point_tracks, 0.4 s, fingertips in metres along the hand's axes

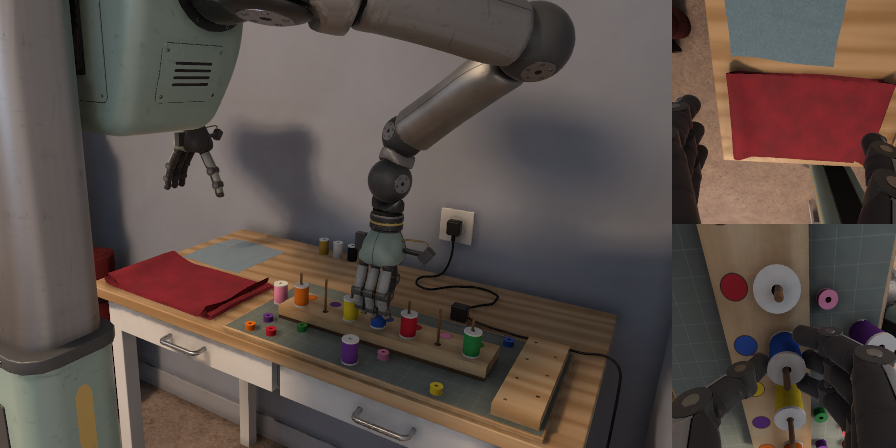R 81 150 995, -5 97 25, -51 18 -84, 24, tips 0 -20 144, 23 16 146, 0 22 147, -23 16 145. L -335 -91 1298, -3 96 28, 85 18 -50, 126, tips 0 76 145, 23 -74 147, 0 -74 147, -23 -74 147. Base. Camera 501, 3 -96 -28
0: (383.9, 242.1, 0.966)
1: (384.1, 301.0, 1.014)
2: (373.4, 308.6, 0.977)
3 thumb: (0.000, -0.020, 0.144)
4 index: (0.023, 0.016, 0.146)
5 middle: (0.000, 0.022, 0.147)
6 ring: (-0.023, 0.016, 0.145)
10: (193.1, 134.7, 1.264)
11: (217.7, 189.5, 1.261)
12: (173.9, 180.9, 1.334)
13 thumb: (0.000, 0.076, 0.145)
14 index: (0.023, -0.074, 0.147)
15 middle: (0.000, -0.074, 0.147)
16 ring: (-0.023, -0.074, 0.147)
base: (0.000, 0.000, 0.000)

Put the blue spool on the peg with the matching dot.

0: (383.6, 241.7, 0.967)
1: (382.0, 301.8, 1.009)
2: (374.9, 306.7, 0.984)
3 thumb: (0.000, -0.016, 0.143)
4 index: (0.023, 0.016, 0.145)
5 middle: (0.000, 0.013, 0.144)
10: (193.2, 134.7, 1.264)
11: (217.7, 189.4, 1.261)
12: (173.9, 180.9, 1.334)
